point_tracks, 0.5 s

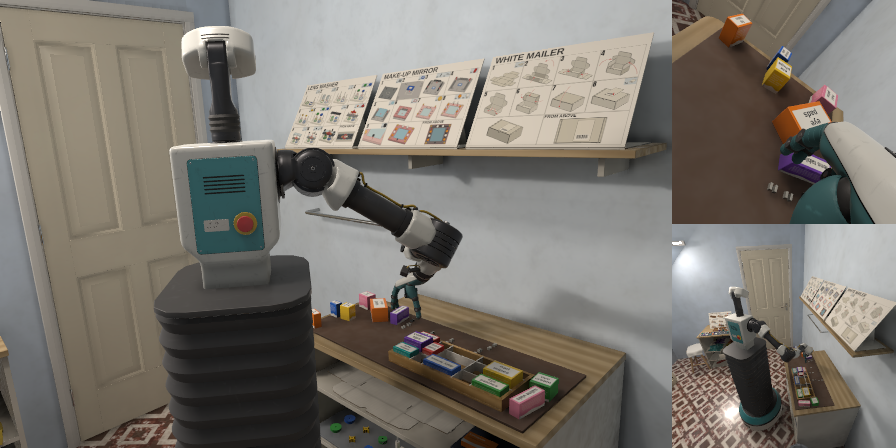R 228 276 1536, 5 98 21, -59 -14 79, 91, tips 15 -6 124, 24 100 126, 6 99 126, -10 40 66, -21 40 59. Base. Camera 699, -6 -98 -21
0: (404.6, 272.9, 1.510)
1: (417.9, 313.3, 1.492)
2: (393.6, 303.6, 1.580)
3: (0.015, -0.006, 0.124)
4: (0.024, 0.100, 0.126)
5: (0.006, 0.099, 0.126)
6: (-0.010, 0.040, 0.066)
7: (-0.021, 0.040, 0.059)
base: (0.000, 0.000, 0.000)

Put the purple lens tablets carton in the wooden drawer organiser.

0: (401.9, 269.6, 1.544)
1: (409.0, 310.4, 1.517)
2: (397.3, 298.5, 1.622)
